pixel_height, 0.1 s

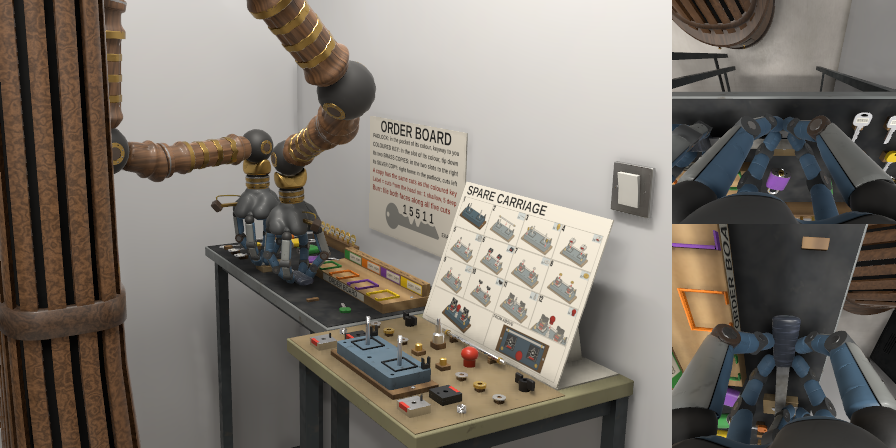R -93 572 1933, 5 100 4, -97 4 24, 36, tips 0 -30 176, 26 7 176, 4 25 176, -24 -7 175. L -191 563 2047, 1 100 0, -95 1 30, 10, tips 0 10 179, 12 -1 179, 0 -20 179, -21 1 179. Base. Camera 598, 0 23 97, 100 0 0

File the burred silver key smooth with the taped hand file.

R293271025499500500485t501519489i481477489m481477486r519521489 L259257034500500500490t500486492i478501486m500522487r521499488 B500500500
